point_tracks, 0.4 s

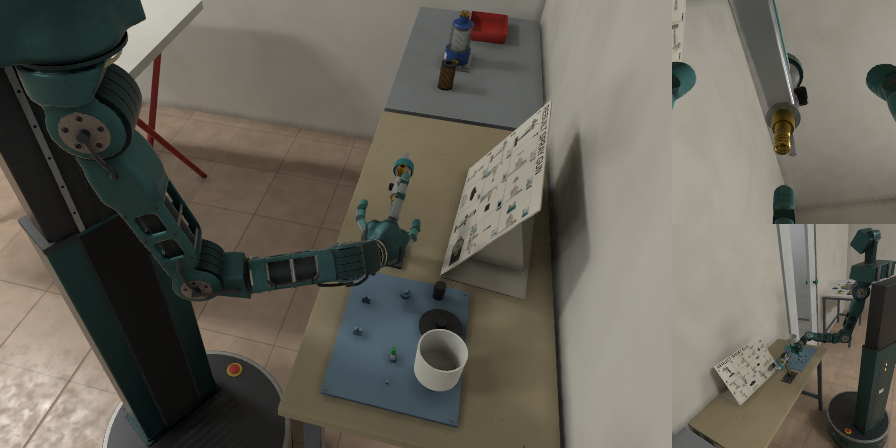R 126 -43 1137, 25 -68 69, -70 -62 -35, 127, tips 0 -73 155, 60 35 156, -64 37 155. Base. Camera 1735, 2 -71 -70
0: (382.7, 241.9, 1.054)
1: (415.0, 224.2, 1.162)
2: (370.0, 181.5, 1.111)
3: (0.000, -0.073, 0.155)
4: (0.060, 0.035, 0.156)
5: (-0.064, 0.037, 0.155)
base: (0.000, 0.000, 0.000)

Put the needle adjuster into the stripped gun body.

0: (382.7, 242.0, 1.053)
1: (418.0, 227.1, 1.166)
2: (366.8, 178.6, 1.107)
3: (0.000, -0.085, 0.152)
4: (0.073, 0.042, 0.152)
5: (-0.073, 0.042, 0.153)
